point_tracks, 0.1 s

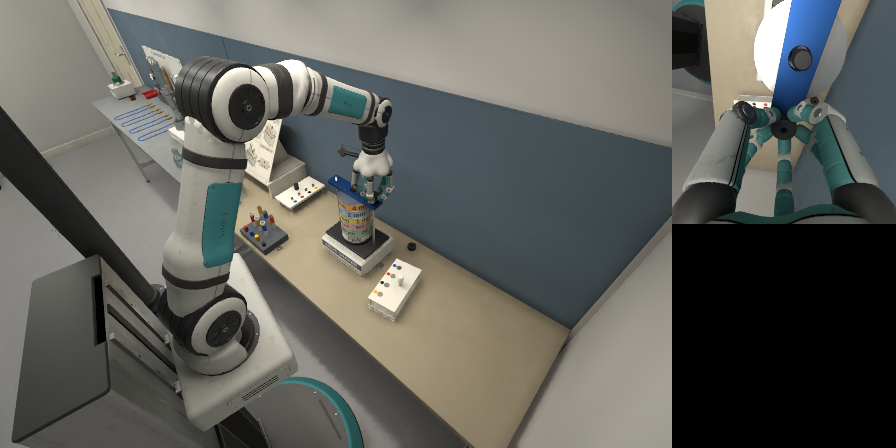R 109 -86 925, 8 72 69, 99 -10 -1, 26, tips 0 -21 147, 20 -7 147, 12 17 146, -12 17 147, -19 -7 147. Base. Camera 1696, -9 -72 -69
0: (372.4, 157.9, 0.842)
1: (364.6, 194.3, 0.925)
2: (380.3, 192.6, 0.924)
3: (0.000, -0.021, 0.147)
4: (0.020, -0.007, 0.147)
5: (0.012, 0.017, 0.146)
6: (-0.012, 0.017, 0.147)
7: (-0.019, -0.007, 0.147)
base: (0.000, 0.000, 0.000)

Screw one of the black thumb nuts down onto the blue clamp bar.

0: (372.3, 157.5, 0.841)
1: (367.7, 192.1, 0.929)
2: (377.8, 194.1, 0.919)
3: (0.000, -0.007, 0.140)
4: (0.000, 0.000, 0.136)
5: (0.001, 0.002, 0.136)
6: (-0.001, 0.000, 0.136)
7: (-0.001, -0.001, 0.137)
